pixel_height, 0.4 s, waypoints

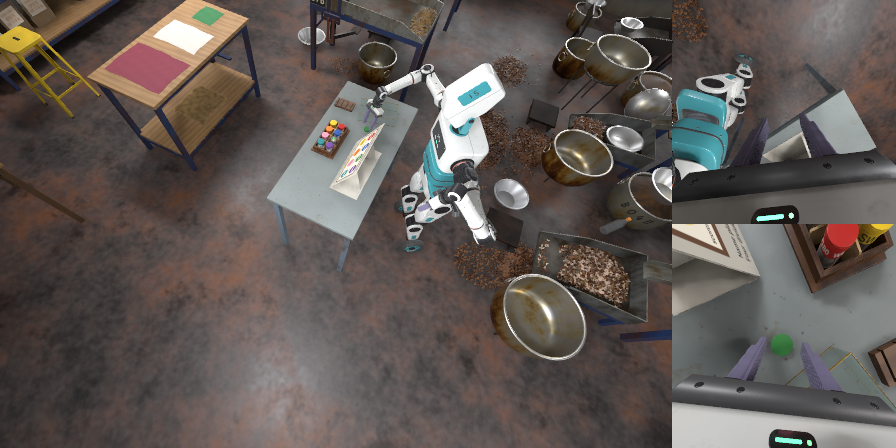R 331 1570 1502, -19 97 -12, -52 0 85, 64. L 533 1258 695, -15 95 25, -85 0 -53, 57. Base. Camera 1615, 6 91 42, 100 -7 0

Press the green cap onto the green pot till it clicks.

R366125033500500500500 L424205356500500500500 B500500500
